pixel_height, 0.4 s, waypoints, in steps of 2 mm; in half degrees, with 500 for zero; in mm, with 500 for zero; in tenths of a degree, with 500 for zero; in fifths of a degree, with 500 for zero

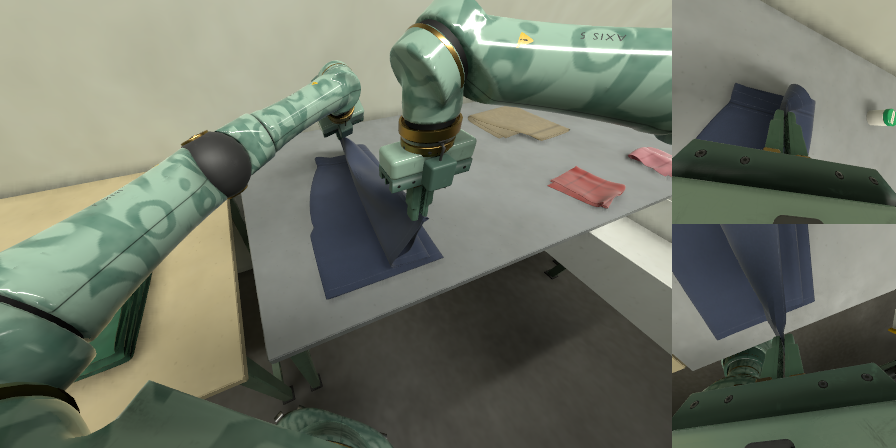R 134 263 261, 17 99 -3, 96 -15 25, 5. L 15 320 632, 5 78 62, 91 -29 28, 4. Base. Head 14 49. Camera 1277, 0 75 66, 100 0 0

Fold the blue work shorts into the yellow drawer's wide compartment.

R425208507500501500495 L346133478500500500502 B492513502 E499500
